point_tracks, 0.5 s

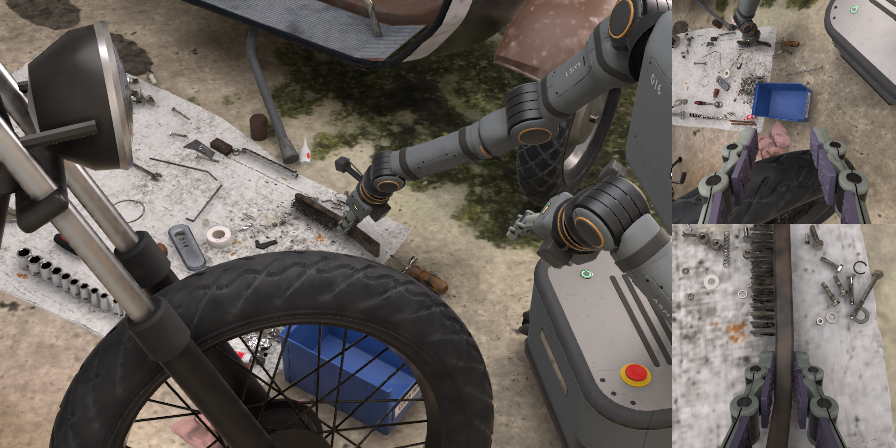R 27 1 2345, -33 44 83, 70 -47 53, 14. L 259 25 1453, -19 16 97, 79 61 5, 45. Camera 1576, -1 -75 -66
0: (367.9, 196.7, 2.245)
1: (341.9, 227.2, 2.336)
2: (353.4, 219.4, 2.354)
10: (571.1, 227.9, 1.337)
11: (554.2, 257.9, 1.455)
12: (514.9, 227.1, 1.451)

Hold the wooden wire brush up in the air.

0: (358.6, 170.4, 2.155)
1: (334.5, 204.5, 2.246)
2: (341.9, 200.5, 2.257)
10: (504.8, 231.5, 1.361)
11: (480.6, 248.8, 1.483)
12: (441.8, 222.9, 1.466)
